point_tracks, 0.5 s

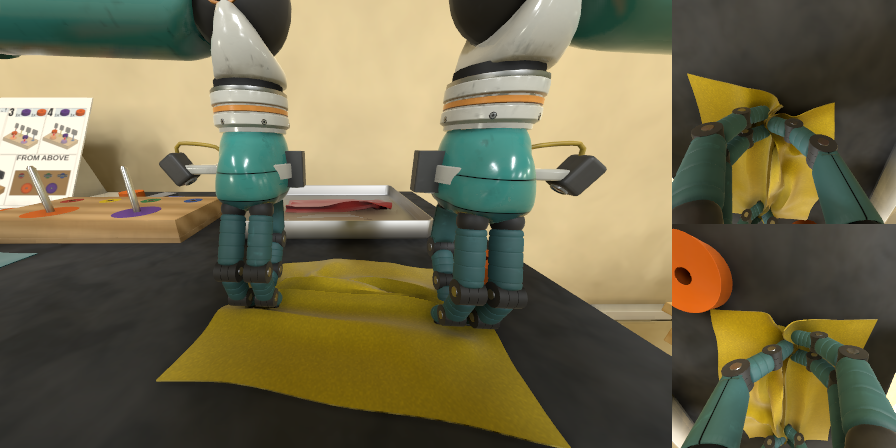R 105 70 210, -1 94 33, -4 33 -94, 0, tips 0 2 143, 12 16 144, -12 13 146. L -71 61 240, 0 95 33, 6 -32 94, 0, tips 0 -9 141, 12 -23 145, -12 -22 145. Base. Head 0 20. Camera 154, 0 -94 -34
0: (474.8, 166.7, 0.170)
1: (442.7, 291.2, 0.220)
2: (451.8, 305.0, 0.201)
3: (0.000, 0.002, 0.143)
4: (0.012, 0.016, 0.144)
5: (-0.012, 0.013, 0.146)
10: (256.8, 164.0, 0.200)
11: (272.0, 274.6, 0.249)
12: (265.6, 285.2, 0.230)
13: (0.000, -0.009, 0.141)
14: (0.012, -0.023, 0.145)
15: (-0.012, -0.022, 0.145)
base: (0.000, 0.000, 0.000)
head: (0.001, 0.350)

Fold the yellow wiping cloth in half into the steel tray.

0: (484.6, 115.3, 0.159)
1: (448.7, 258.7, 0.209)
2: (459.0, 270.2, 0.190)
3: (0.000, 0.021, 0.130)
4: (0.012, 0.005, 0.140)
5: (-0.012, -0.008, 0.137)
10: (251.9, 119.9, 0.189)
11: (269.0, 244.9, 0.238)
12: (262.1, 253.5, 0.218)
13: (0.000, -0.022, 0.130)
14: (0.012, -0.009, 0.141)
15: (-0.012, -0.009, 0.141)
